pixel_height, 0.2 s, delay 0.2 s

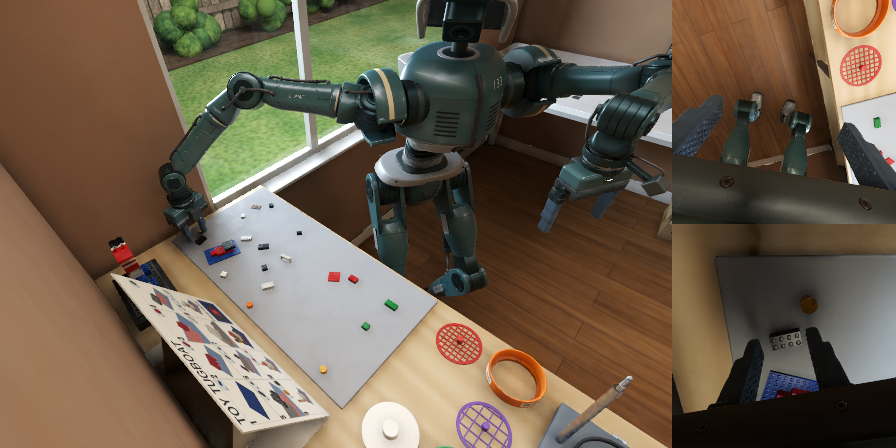R -452 755 786, 1 100 1, 52 -1 86, 42. L 433 486 518, 0 100 0, -96 0 -28, 110. Base. Camera 797, -3 68 73, 100 4 0

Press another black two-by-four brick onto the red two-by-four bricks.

R196233039500500501500 L571217310 B500500500
